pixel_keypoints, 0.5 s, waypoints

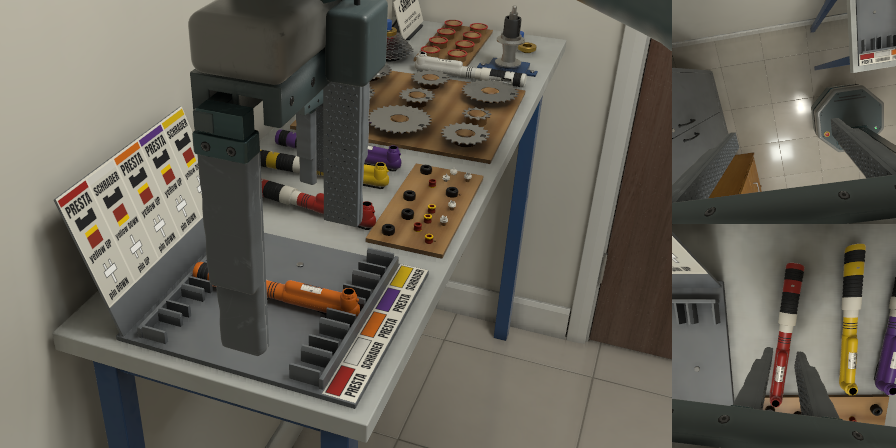R -31 -82 1303, -1 85 53, 51 -45 73, 31. L -22 21 515, 0 85 53, 38 -49 79, 128. Base. Camera 1542, 1 -85 -53

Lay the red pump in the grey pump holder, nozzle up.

R478356520471473520487451519 L459267500510465500405662500 B500500500
